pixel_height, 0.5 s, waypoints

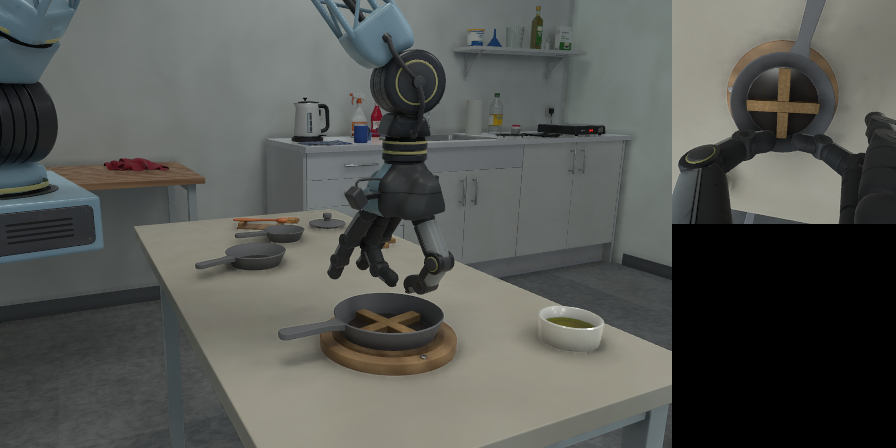R 93 259 749, 1 100 0, -64 0 77, 18, tips 0 -22 158, 30 110 169, 0 19 160, -30 113 167. Camera 336, 0 22 98, 100 -1 0

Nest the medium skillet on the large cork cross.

R400277089500500500501t500500500i500514489m500500500r500507494
